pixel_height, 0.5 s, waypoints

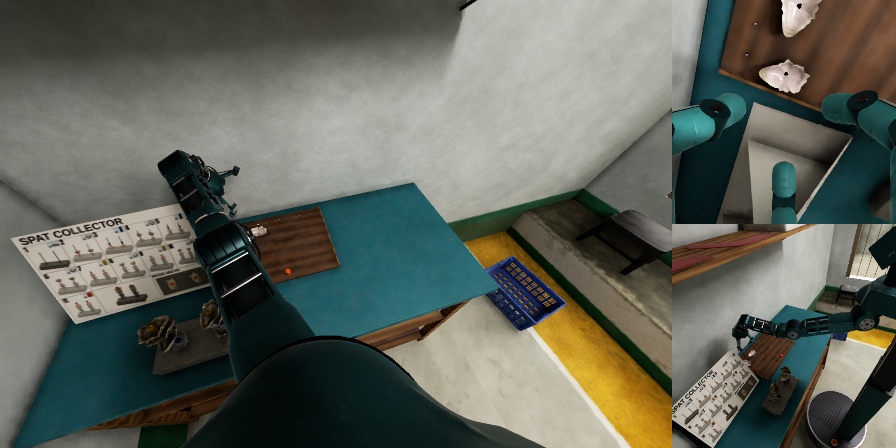R -385 545 521, -4 100 6, 14 6 -99, 59, tips 0 -38 153, 33 19 152, -33 19 152. Base. Camera 746, 0 77 64, 100 0 0

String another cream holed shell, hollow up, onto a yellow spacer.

R232232077503520505501t500500500i500500500m500500500 B500500500
